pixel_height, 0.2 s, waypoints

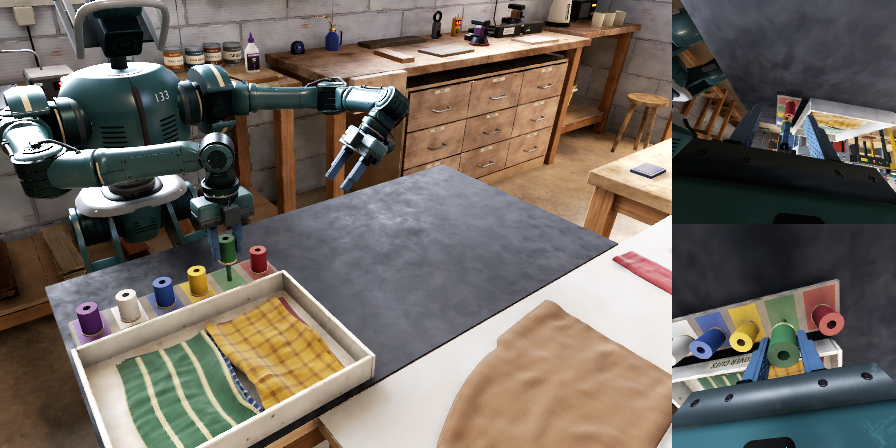R -211 552 849, 0 100 0, 81 1 59, 36. L 16 481 1039, -56 76 -32, 50 0 -87, 58. Base. Camera 651, 1 50 87, 100 -2 0

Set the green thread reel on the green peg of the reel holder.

R226251093500500500493 L338179170 B500500500
